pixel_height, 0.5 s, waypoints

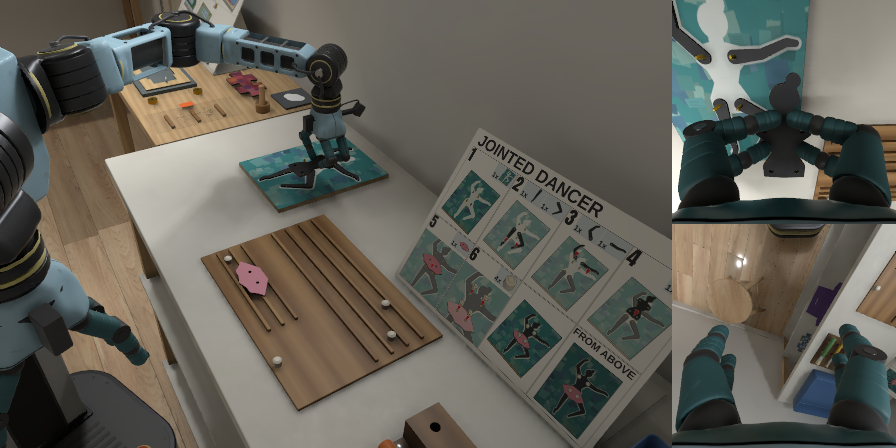R -227 411 290, 0 100 0, 61 0 80, 112, tips 19 -66 131, 19 66 131, -19 66 131, -19 -66 131. L -11 643 1026, -1 100 -1, 50 -1 -86, 3, tips 19 10 109, 19 -10 109, -19 -21 109, -19 21 108. Base. Camera 711, 1 62 79, 100 -2 0

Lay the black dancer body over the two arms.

R059389300500500500500 L331146054502499499497t500494496i500507496m500508496r500493496 B500500500
